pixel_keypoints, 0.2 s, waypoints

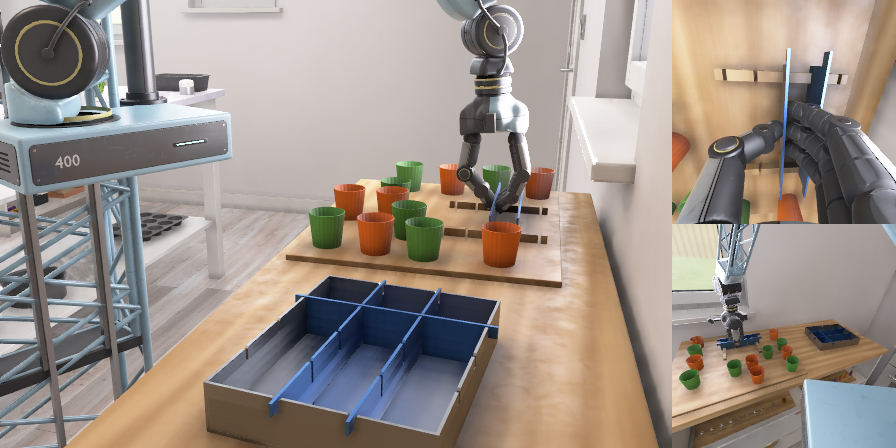R 278 -48 1188, 9 96 26, 95 0 -31, 0, tips 0 -11 175, 30 8 178, 0 9 178, -30 9 177. Camera 356, 0 -96 -29

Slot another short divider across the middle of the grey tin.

R656329492653433493665432493t500527485i500485493m500485493r500487494
